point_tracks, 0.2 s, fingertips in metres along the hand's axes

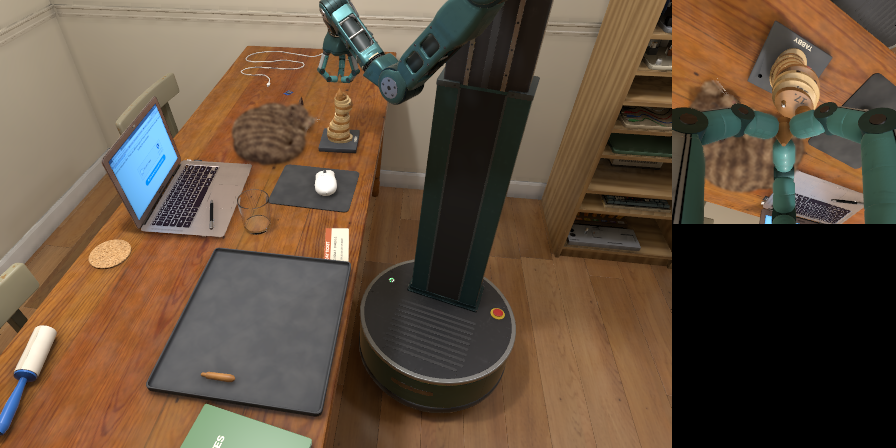R 12 -425 1406, 2 74 67, -14 66 -73, 12, tips 0 -14 136, 12 7 136, -13 7 136. Base. Camera 827, -2 -75 -67
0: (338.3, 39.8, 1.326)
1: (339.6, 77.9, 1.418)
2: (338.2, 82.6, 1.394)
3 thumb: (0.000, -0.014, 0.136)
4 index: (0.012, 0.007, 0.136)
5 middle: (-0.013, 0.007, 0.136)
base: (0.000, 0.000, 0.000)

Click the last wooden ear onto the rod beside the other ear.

0: (339.1, 46.3, 1.339)
1: (340.0, 84.5, 1.426)
2: (339.1, 87.5, 1.412)
3 thumb: (0.000, -0.010, 0.133)
4 index: (0.006, 0.001, 0.130)
5 middle: (-0.006, 0.003, 0.132)
base: (0.000, 0.000, 0.001)
